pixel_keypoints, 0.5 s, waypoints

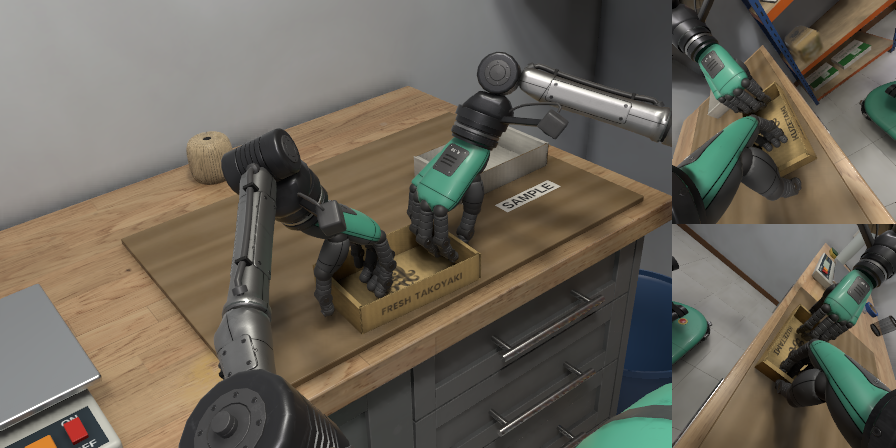R 157 28 958, 18 80 57, -81 45 -38, 1, tips 16 44 123, 21 60 125, 4 60 124, -12 59 121, -28 61 109. L 21 85 889, 1 88 48, -83 27 -48, 57, tips 15 -11 124, 21 -82 125, 4 -83 125, -12 -83 121, -27 -86 109. Base. Camera 583, -9 -84 -53

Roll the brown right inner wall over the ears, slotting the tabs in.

R611438513624547512614556514t502519491i499491497m500496499r500498499l500500500 L517488509489635508544603510t500500500i500500500m500500500r500500500l500500500 B500500500
